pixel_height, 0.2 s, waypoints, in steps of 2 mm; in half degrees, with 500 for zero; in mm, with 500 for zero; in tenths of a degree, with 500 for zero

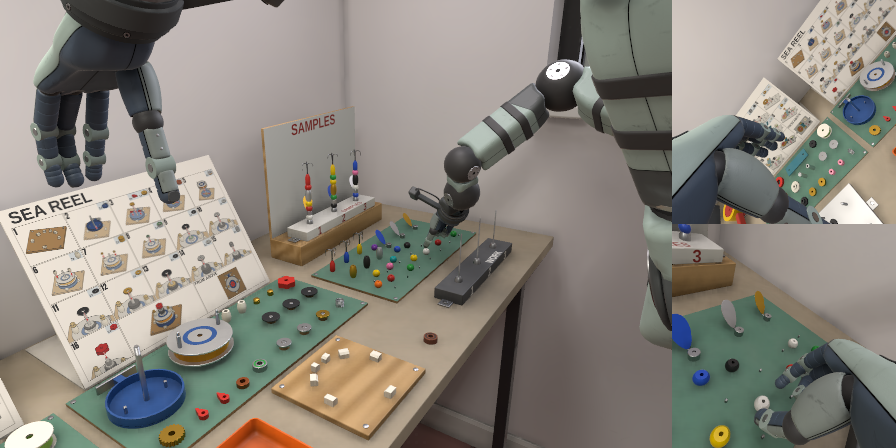R 203 468 1093, -39 90 18, 42 0 91, 15, tips 12 20 104, 13 59 105, 6 36 62, -8 34 56. L -152 96 348, 1 100 -1, 81 -1 -59, 81, tips 13 10 103, 18 -89 104, 3 -89 105, -11 -90 102. Base. Camera 1294, -1 36 93, 100 3 0

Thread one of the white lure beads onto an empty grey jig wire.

R427247402500501500499t500500500i500500500m500500499r500500499 L123177599 B500500500
